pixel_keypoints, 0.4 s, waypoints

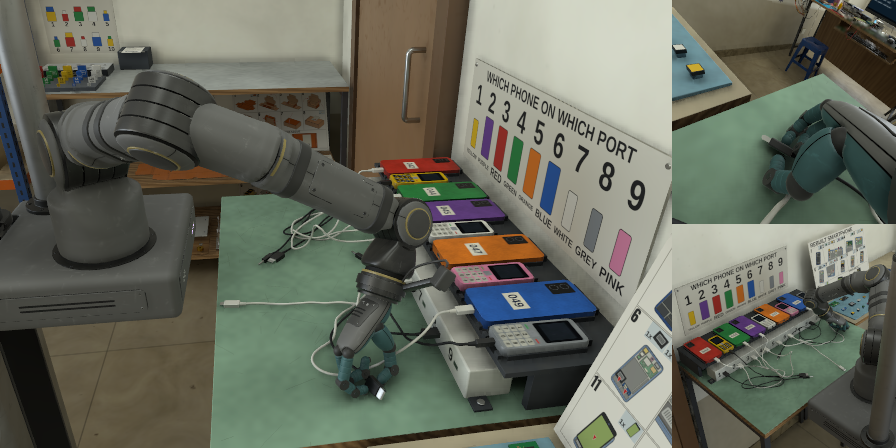R 47 209 686, 25 95 18, -85 30 -44, 7, tips 15 25 90, 15 53 91, 5 37 63. Base. Camera 502, 1 -89 -46

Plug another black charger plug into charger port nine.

R500615482547727493532742500t500502500i500498500m499500500 B500500500
